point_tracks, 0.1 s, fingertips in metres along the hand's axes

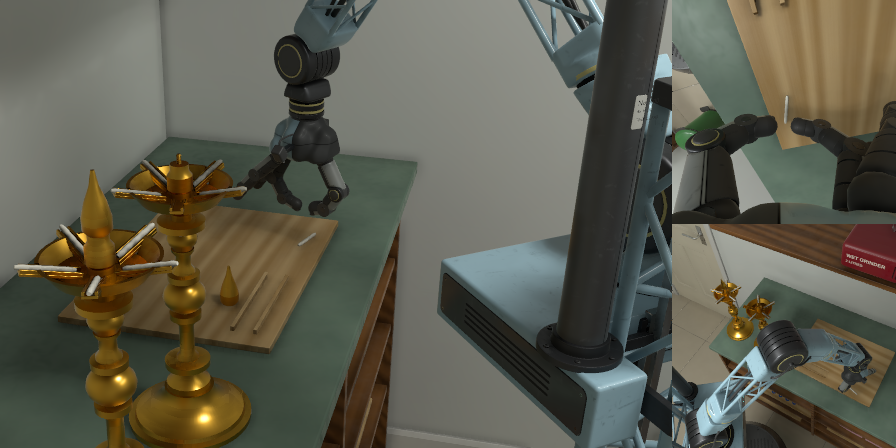R -54 -25 1631, -2 90 44, -86 -24 45, 16, tips 0 -21 158, 30 125 157, 0 19 160, -30 125 157. Base. Camera 756, 3 -90 -43
0: (305.1, 145.2, 1.579)
1: (313.1, 211.2, 1.623)
2: (295.9, 206.4, 1.639)
3 thumb: (0.000, -0.021, 0.158)
4 index: (0.030, 0.125, 0.157)
5 middle: (0.000, 0.019, 0.160)
6 ring: (-0.030, 0.125, 0.157)
base: (0.000, 0.000, 0.000)

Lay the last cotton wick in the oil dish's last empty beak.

0: (308.3, 148.7, 1.598)
1: (315.7, 214.0, 1.642)
2: (298.6, 209.3, 1.658)
4 index: (0.030, 0.124, 0.157)
6 ring: (-0.030, 0.124, 0.157)
base: (0.000, 0.000, 0.001)
